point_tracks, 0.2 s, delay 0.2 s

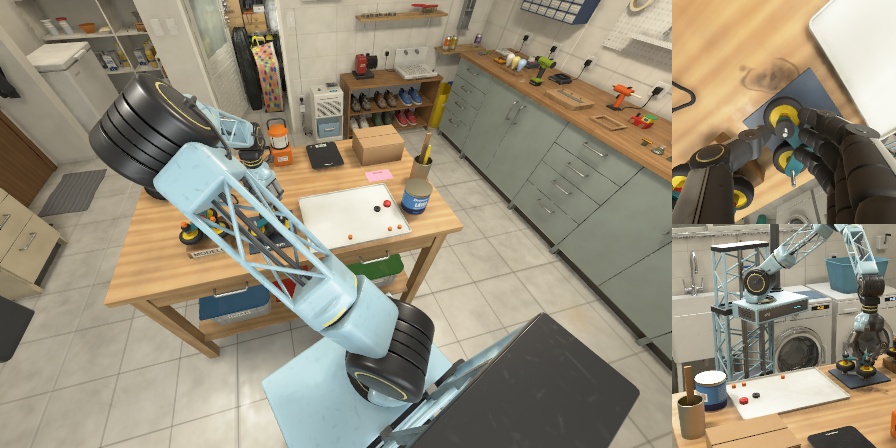R -275 -89 1003, 0 65 76, 89 34 -30, 36, tips 0 -29 176, 30 26 178, 0 30 179, -30 26 178. Camera 1710, 0 -65 -76
0: (256.8, 175.7, 0.912)
1: (258.2, 197.9, 1.012)
2: (269.8, 202.5, 0.995)
3: (0.000, -0.029, 0.176)
4: (0.030, 0.026, 0.178)
5: (0.000, 0.030, 0.179)
6: (-0.030, 0.026, 0.178)

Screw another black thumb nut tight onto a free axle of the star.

0: (256.4, 176.0, 0.910)
1: (256.3, 201.9, 0.996)
2: (270.9, 199.0, 1.007)
3: (0.000, -0.031, 0.176)
4: (0.030, 0.028, 0.178)
5: (0.000, 0.029, 0.178)
6: (-0.030, 0.028, 0.178)
